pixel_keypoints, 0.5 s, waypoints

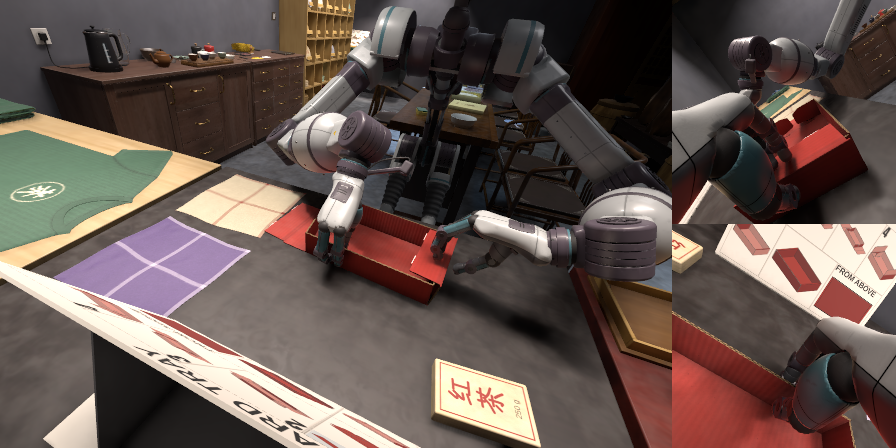R 2 68 647, -10 82 56, -47 46 -75, 0, tips 21 46 152, 29 64 154, 6 64 154. L 236 69 621, -52 56 65, 71 70 -2, 31, tips 21 -32 153, 30 -84 155, 5 -84 155. Base. Camera 1271, 10 -82 -56

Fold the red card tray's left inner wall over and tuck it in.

R506479507502545507498553507t502516494i500489495m501494498 L656496510614555509604541510t500488498i500510498m500506499
